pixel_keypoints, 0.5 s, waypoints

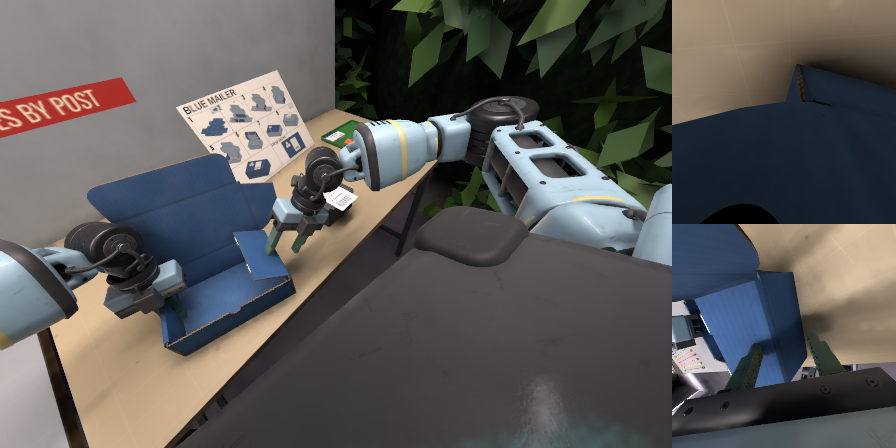R -121 55 516, -47 76 45, 70 1 71, 59. L -343 197 483, 11 79 61, 83 -41 37, 9. Base. Head -40 48. Camera 507, 0 -67 -74

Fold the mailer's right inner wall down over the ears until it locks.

R451500468416555509449541514 L307583507348632503337639510 B500500500 E500500
